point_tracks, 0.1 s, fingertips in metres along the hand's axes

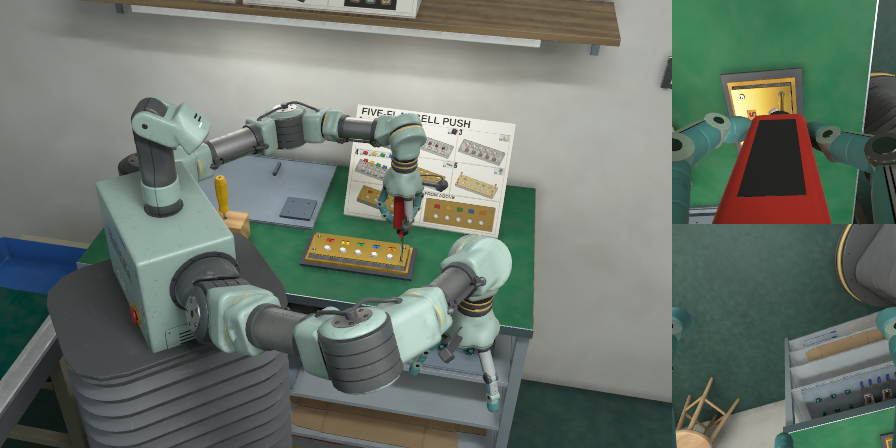R 215 247 1304, 0 80 60, -47 -53 71, 142, tips 0 -82 147, 71 41 147, -71 41 147. L 156 -10 1834, 1 80 60, 23 58 -78, 38, tips 0 25 146, 29 -17 145, -20 -12 145. Base. Camera 1254, 0 -80 -60
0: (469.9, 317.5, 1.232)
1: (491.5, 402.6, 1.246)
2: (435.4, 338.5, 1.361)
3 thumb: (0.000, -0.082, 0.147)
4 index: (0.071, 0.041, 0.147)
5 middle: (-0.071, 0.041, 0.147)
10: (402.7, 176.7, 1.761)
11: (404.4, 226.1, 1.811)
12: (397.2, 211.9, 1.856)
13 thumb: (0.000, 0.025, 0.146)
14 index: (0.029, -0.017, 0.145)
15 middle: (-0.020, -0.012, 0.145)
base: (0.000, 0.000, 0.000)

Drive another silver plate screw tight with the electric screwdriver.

0: (470.1, 317.5, 1.232)
1: (491.6, 402.6, 1.246)
2: (435.6, 338.6, 1.361)
10: (403.1, 176.5, 1.761)
11: (403.6, 224.1, 1.816)
12: (398.2, 213.4, 1.850)
13 thumb: (0.002, -0.005, 0.130)
14 index: (-0.009, 0.010, 0.118)
15 middle: (0.007, 0.000, 0.130)
